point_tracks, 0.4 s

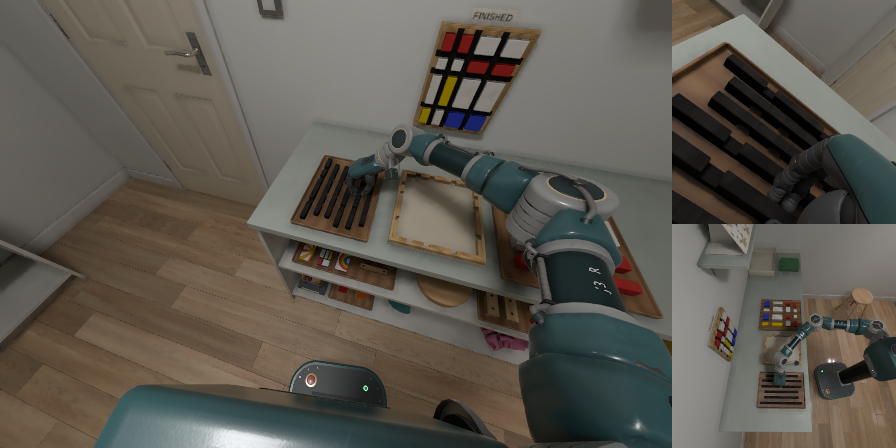R 75 -102 718, 2 58 81, -96 -23 18, 11, tips 15 34 124, 24 60 125, 7 61 125, -10 40 62, -21 39 56. Base. Camera 555, 0 -58 -81
0: (361.3, 161.0, 0.621)
1: (363.1, 192.2, 0.716)
2: (353.6, 190.2, 0.721)
3: (0.015, 0.034, 0.124)
4: (0.024, 0.060, 0.125)
5: (0.007, 0.061, 0.125)
6: (-0.010, 0.040, 0.062)
7: (-0.021, 0.039, 0.056)
base: (0.000, 0.000, 0.000)

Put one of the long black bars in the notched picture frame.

0: (377.2, 149.8, 0.578)
1: (375.0, 184.1, 0.674)
2: (368.5, 182.8, 0.677)
3: (0.016, 0.047, 0.120)
4: (0.022, 0.054, 0.122)
5: (0.005, 0.055, 0.122)
6: (-0.010, 0.040, 0.059)
7: (-0.021, 0.039, 0.053)
